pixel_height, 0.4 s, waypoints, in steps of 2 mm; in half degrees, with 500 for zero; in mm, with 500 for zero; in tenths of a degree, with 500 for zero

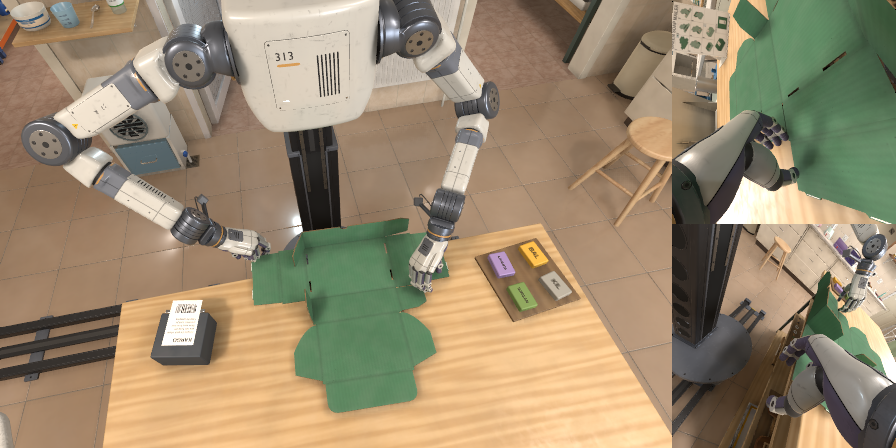R -283 942 548, 0 100 0, 98 0 18, 58, tips 15 11 125, 24 84 125, 7 83 125, -10 40 66, -21 39 60. L 222 940 465, 36 91 -21, 80 -18 57, 44, tips 15 -17 125, 21 -77 125, 4 -76 125, -12 -77 122, -28 -79 109. Base. Camera 1762, -3 82 56, 100 4 0

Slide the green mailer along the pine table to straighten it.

R248254410500500500501t500500500i500500500m500500500r500500500l500500500 L427274409501499499504t500500500i503493501r500501500 B500500500
